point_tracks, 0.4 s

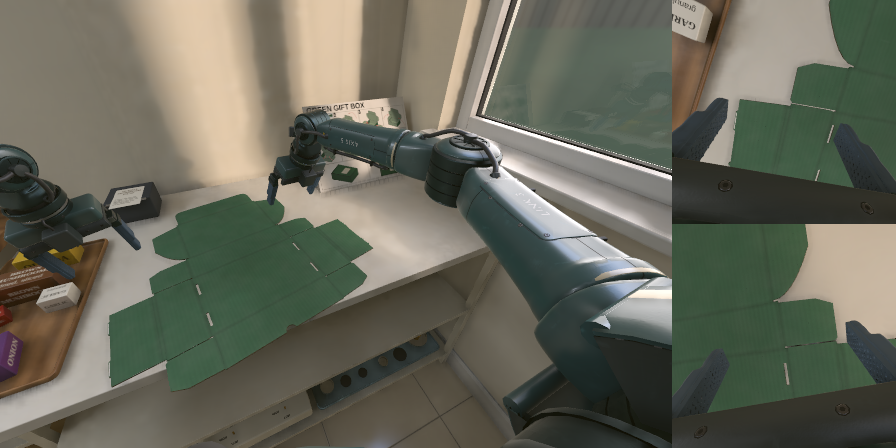R -117 -79 686, -34 56 75, 77 -29 57, 110. L -444 62 494, 0 65 76, 81 -44 38, 100. Base. Head -25 37. Camera 481, 0 -80 -60
0: (301.8, 158.9, 0.595)
1: (268.2, 198.9, 0.649)
2: (311.0, 187.6, 0.723)
10: (48.7, 212.8, 0.403)
11: (136.1, 241.0, 0.517)
12: (63.0, 272.0, 0.471)
base: (0.000, 0.000, 0.000)
head: (-0.433, 0.644)

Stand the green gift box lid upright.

0: (301.6, 158.9, 0.595)
1: (268.0, 198.9, 0.649)
2: (310.8, 187.6, 0.723)
10: (48.1, 212.8, 0.403)
11: (135.8, 241.0, 0.517)
12: (62.7, 272.0, 0.471)
base: (-0.001, -0.034, -0.008)
